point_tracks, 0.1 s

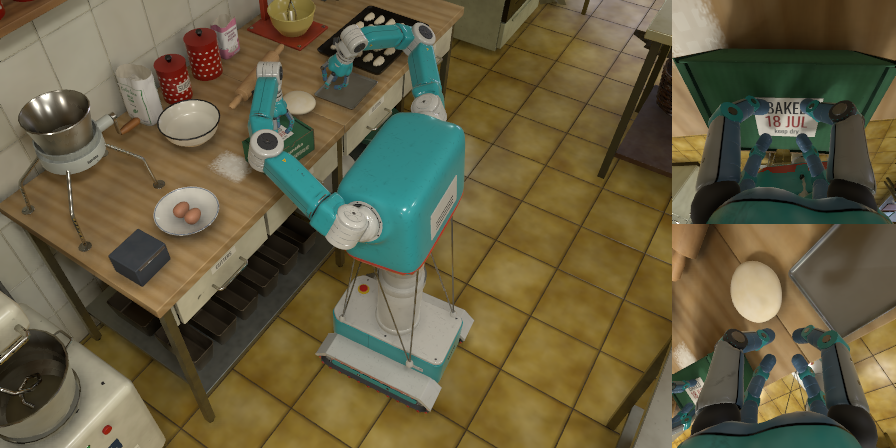R -17 -486 2138, -35 44 83, 80 60 2, 31, tips 0 -23 123, 22 0 124, 0 22 123, -23 0 123. L -190 -304 2028, 5 71 70, -3 -70 71, 49, tips 0 32 123, 30 0 123, 0 -30 123, -30 0 123. Base. Camera 1446, -3 -65 -76
0: (342.6, 58.1, 2.039)
1: (324.1, 76.8, 2.137)
2: (336.1, 85.8, 2.138)
3: (0.000, -0.023, 0.123)
4: (0.022, 0.000, 0.124)
5: (0.000, 0.022, 0.123)
6: (-0.023, 0.000, 0.123)
10: (272.2, 98.4, 1.944)
11: (277.0, 123.5, 2.053)
12: (276.2, 136.1, 2.004)
13: (0.000, 0.032, 0.123)
14: (0.030, 0.000, 0.123)
15: (0.000, -0.030, 0.123)
16: (-0.030, 0.000, 0.123)
base: (0.000, 0.000, 0.000)

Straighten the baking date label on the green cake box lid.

0: (342.6, 58.2, 2.038)
1: (324.0, 76.8, 2.137)
2: (336.1, 85.9, 2.138)
3: (0.000, -0.022, 0.123)
10: (272.8, 98.8, 1.941)
11: (277.2, 124.0, 2.048)
12: (276.5, 135.5, 2.006)
13: (0.000, 0.028, 0.123)
14: (0.027, 0.000, 0.123)
15: (0.000, -0.027, 0.123)
16: (-0.027, 0.000, 0.123)
